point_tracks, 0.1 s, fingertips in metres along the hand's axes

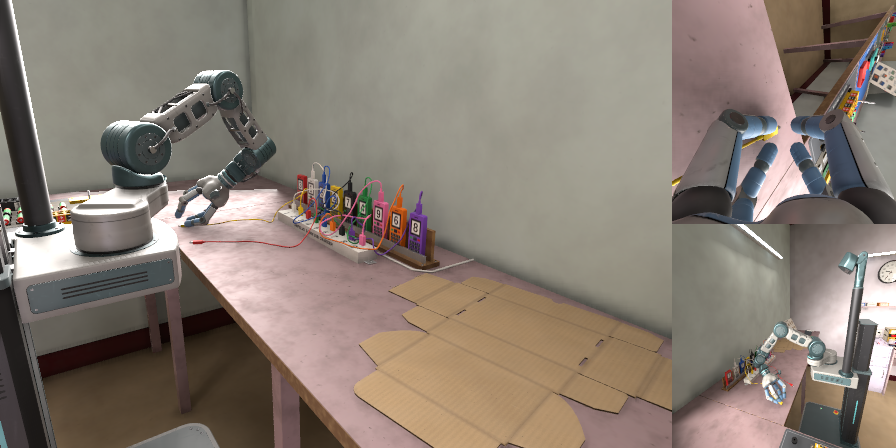R -462 -24 1354, -76 65 7, -56 -71 43, 32, tips 0 -26 157, 25 0 158, 0 25 158, -25 0 157. Base. Camera 416, 1 -95 -30
0: (213.5, 189.8, 1.345)
1: (188.2, 221.3, 1.343)
2: (181.2, 209.5, 1.365)
3 thumb: (0.000, -0.026, 0.157)
4 index: (0.025, 0.000, 0.158)
5 middle: (0.000, 0.025, 0.158)
6 ring: (-0.025, 0.000, 0.157)
base: (0.000, 0.000, 0.000)

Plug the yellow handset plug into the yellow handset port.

0: (213.8, 192.3, 1.347)
1: (188.5, 223.7, 1.345)
2: (181.6, 212.0, 1.367)
4 index: (0.026, 0.000, 0.158)
5 middle: (0.000, 0.024, 0.158)
